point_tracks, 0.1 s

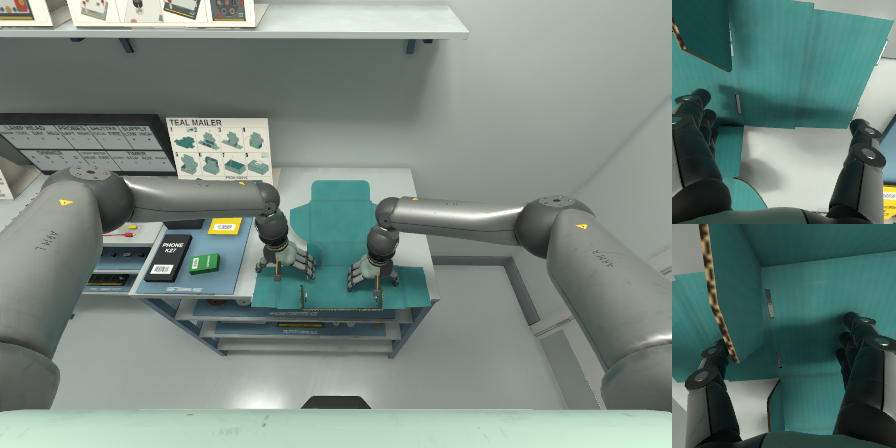R 113 179 837, 0 61 79, -100 -2 2, 124, tips 0 -71 146, 23 70 147, 0 70 147, -23 70 147. L -154 142 837, 1 61 79, -100 0 1, 126, tips 0 85 139, 23 -83 141, 0 -82 141, -23 -84 141. Base. Head 0 52. Camera 1639, 0 -61 -79
0: (376.2, 261.8, 0.742)
1: (394.8, 281.6, 0.836)
2: (348.2, 280.5, 0.838)
3: (0.000, -0.071, 0.146)
4: (0.023, 0.070, 0.147)
5: (0.000, 0.070, 0.147)
6: (-0.023, 0.070, 0.147)
10: (278.4, 247.9, 0.742)
11: (261.5, 269.0, 0.838)
12: (308.8, 268.9, 0.836)
13: (0.000, 0.085, 0.139)
14: (0.023, -0.083, 0.141)
15: (0.000, -0.082, 0.141)
16: (-0.023, -0.084, 0.141)
base: (0.000, 0.000, 0.000)
head: (0.000, 0.908)

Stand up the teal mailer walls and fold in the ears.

0: (375.7, 264.6, 0.748)
1: (391.9, 284.2, 0.841)
2: (350.3, 283.1, 0.843)
3: (0.000, -0.065, 0.148)
4: (0.023, 0.067, 0.148)
5: (0.000, 0.069, 0.148)
6: (-0.023, 0.071, 0.147)
10: (265.1, 249.3, 0.731)
11: (250.8, 269.3, 0.831)
12: (297.9, 271.0, 0.823)
13: (0.000, 0.089, 0.136)
14: (0.023, -0.087, 0.138)
15: (0.000, -0.087, 0.138)
16: (-0.023, -0.087, 0.139)
